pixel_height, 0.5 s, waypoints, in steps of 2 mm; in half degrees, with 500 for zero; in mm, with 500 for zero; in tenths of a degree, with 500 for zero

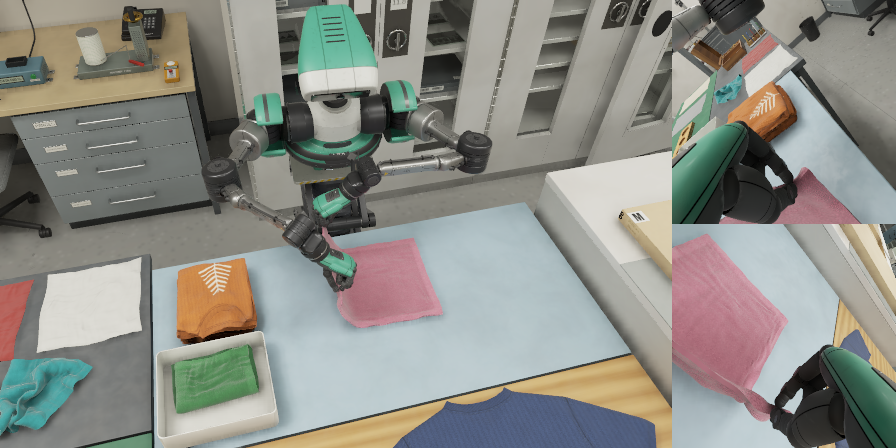R 0 1115 870, -4 98 -20, 98 8 17, 0, tips 15 40 123, 16 55 124, 7 45 64, -10 42 57, -22 41 52. L -43 1118 1101, -9 100 -2, 97 10 20, 0, tips 15 -41 123, 16 -55 124, 7 -45 63, -10 -43 56, -22 -42 51. Base. Camera 2077, 0 71 70, 100 1 0

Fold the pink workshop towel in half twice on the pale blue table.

R359276494496499505500t501503499i501497499m500500500r500500500l501501499 L342213493499500505500t502489496i502511496m500500501r500500500l501501500 B500500500
